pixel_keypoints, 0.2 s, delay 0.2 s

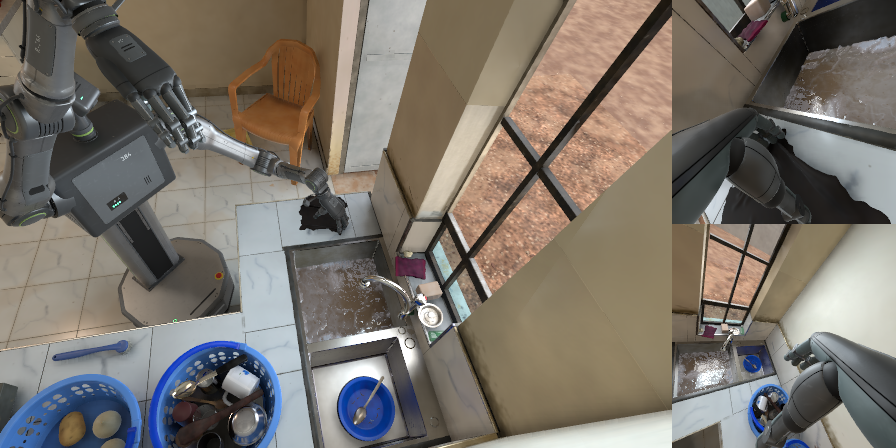R -309 -191 650, -9 58 81, 83 49 -26, 114, tips 18 -13 147, 25 124 148, 5 125 149, -15 125 145, -33 123 122. L -36 -5 1569, -22 49 85, -87 -49 5, 111, tips 18 8 148, 25 -120 149, 5 -121 149, -15 -121 145, -32 -116 126. Camera 2103, 8 -58 -81

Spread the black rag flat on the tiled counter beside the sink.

R313255501311325501362369501 L498478502478487500506509503t500500500i500500499m500491500r500500500l499496498
